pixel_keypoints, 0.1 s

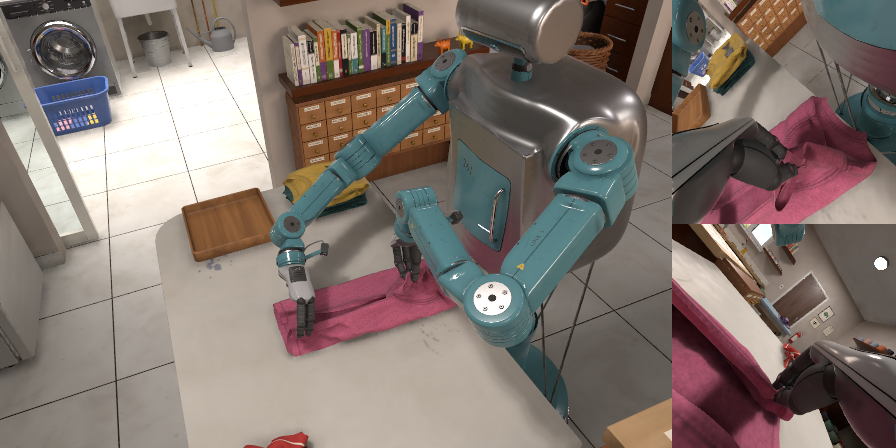R -67 226 1118, 2 97 22, 22 21 -95, 0, tips 12 44 123, 22 52 125, 3 55 126. L 171 118 1173, 19 94 30, 36 21 -91, 0, tips 19 -44 123, 21 -58 126, 5 -48 122. Base. Camera 899, -7 -79 -61

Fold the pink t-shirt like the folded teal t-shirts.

R465576514467653508469659508t504509497i499492497m501495497 L563505521574581515570577515t501475487i499523490m500503498 B500500500
